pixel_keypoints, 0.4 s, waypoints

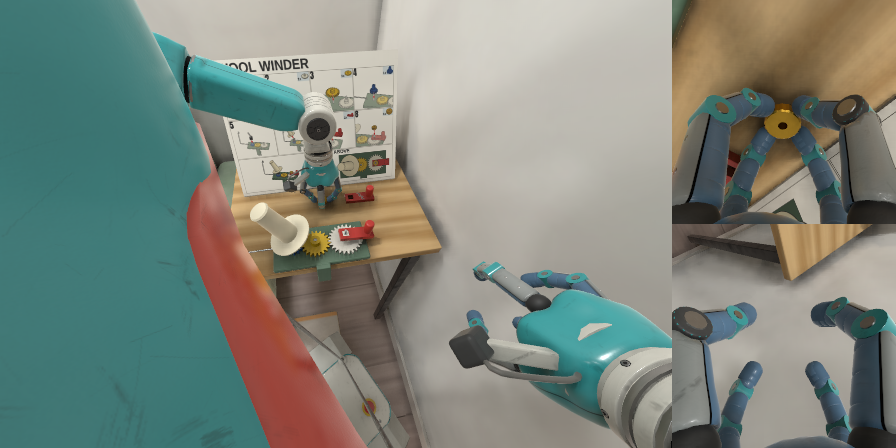R 187 85 249, 10 -7 99, 78 -61 -12, 56, tips 0 -35 123, 34 0 123, 0 34 123, -34 0 123. L -37 -66 581, 0 59 81, -100 5 -4, 22, tips 0 18 123, 19 0 123, 0 -18 123, -17 0 122. Base. Head 54 54. Camera 1206, 0 -59 -81

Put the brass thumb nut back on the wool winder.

R798742501639639500695585500t500500500i500500500m500500500r500500500 L482390459480451465489450464t500472480i464500471m500539468r536500471 B500500501
